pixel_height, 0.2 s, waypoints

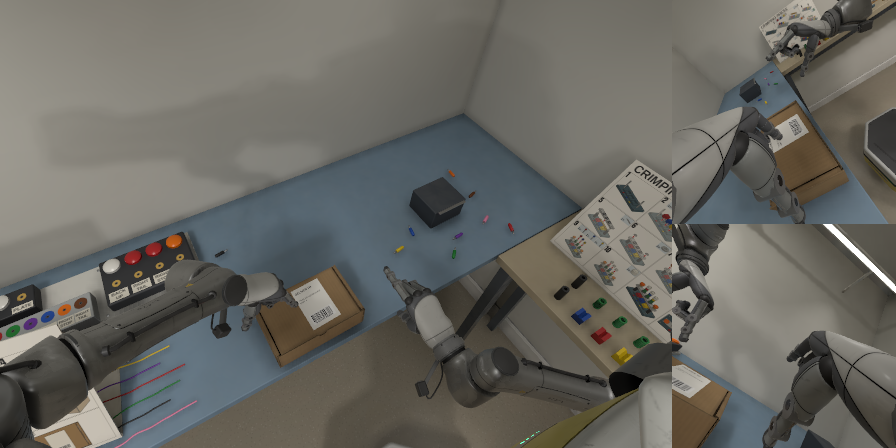R 142 763 397, -42 54 73, -27 -84 47, 73, tips 9 -10 133, 16 112 134, 7 47 80, -11 43 71. L -127 789 358, 4 100 -6, -84 0 -54, 71, tips 9 10 133, 17 -107 136, 7 -47 80, -11 -44 71. Base. Camera 927, 1 79 61, 100 -2 0

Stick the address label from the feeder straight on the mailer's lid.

R393293164500500500499t500500500i500501500m500500499r500500500 L258317144499500500503t500500500i500496498m500500500r500500499 B500500500
